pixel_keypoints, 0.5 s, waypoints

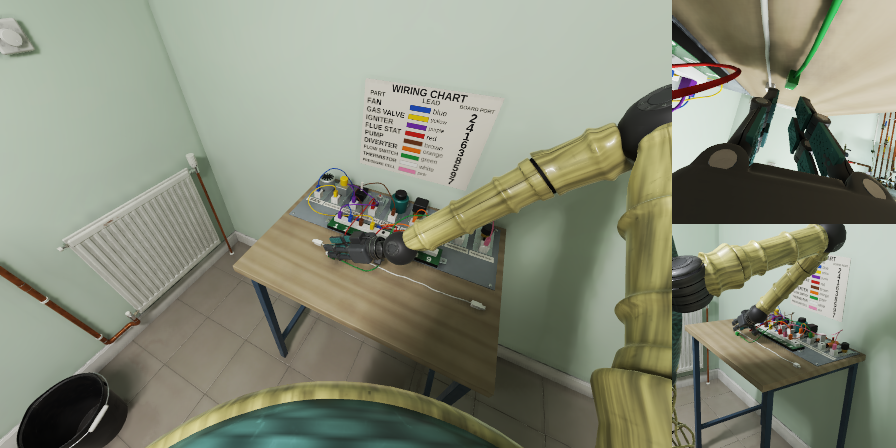R -5 74 830, -74 5 67, -52 60 -61, 25. Base. Camera 685, 0 -72 -69

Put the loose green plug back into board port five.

R527541520499533513494543520 B500500500
